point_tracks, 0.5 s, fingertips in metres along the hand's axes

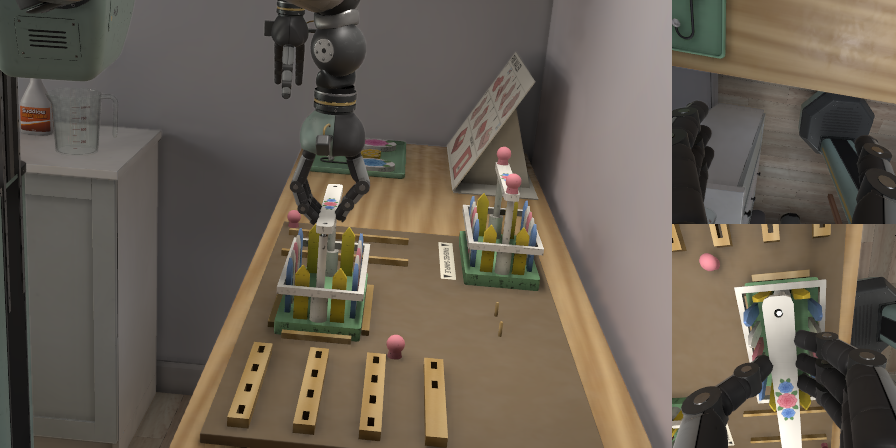R -11 -22 1442, -6 94 32, -99 -9 6, 19, tips 0 -19 145, 23 17 146, 0 18 147, -23 18 146. L -104 -298 2116, -6 94 32, 2 33 -95, 126, tips 0 76 145, 23 -74 147, 0 -74 147, -23 -74 147. Base. Camera 631, 7 -95 -32
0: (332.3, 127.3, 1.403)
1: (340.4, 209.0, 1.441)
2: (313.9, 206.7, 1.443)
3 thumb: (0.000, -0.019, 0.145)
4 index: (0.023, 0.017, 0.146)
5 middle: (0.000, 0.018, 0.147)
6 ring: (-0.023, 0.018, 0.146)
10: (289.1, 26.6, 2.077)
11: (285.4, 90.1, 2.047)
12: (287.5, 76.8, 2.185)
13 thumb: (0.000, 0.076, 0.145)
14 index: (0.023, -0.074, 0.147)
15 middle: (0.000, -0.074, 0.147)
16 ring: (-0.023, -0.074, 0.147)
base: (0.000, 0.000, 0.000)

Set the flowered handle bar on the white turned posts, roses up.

0: (331.6, 133.3, 1.405)
1: (334.5, 214.2, 1.443)
2: (318.3, 212.8, 1.445)
3 thumb: (0.000, -0.002, 0.138)
4 index: (0.023, 0.009, 0.144)
5 middle: (0.000, 0.008, 0.144)
6 ring: (-0.023, 0.009, 0.143)
